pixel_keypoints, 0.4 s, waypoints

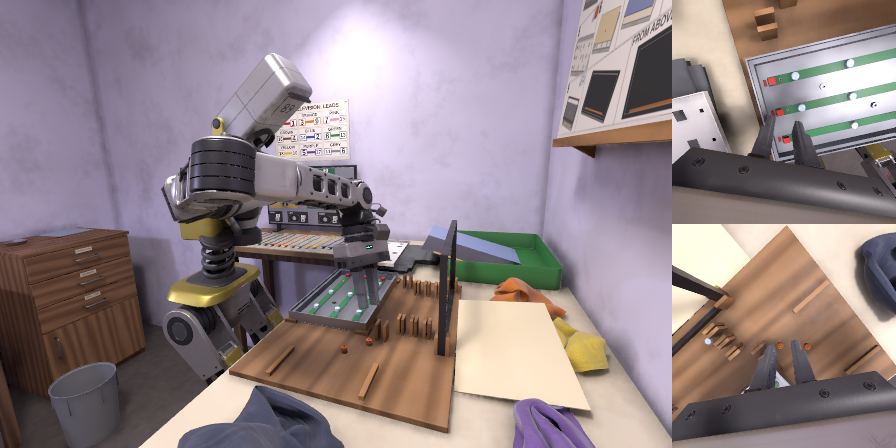R 66 154 657, 14 99 -5, -78 8 -62, 21. L 85 99 1027, 13 99 8, -74 15 -65, 24. Base. Camera 401, -4 -98 -20

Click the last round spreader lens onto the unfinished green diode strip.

R569536654588612603571615630 L532441560530496570537492573 B500500500
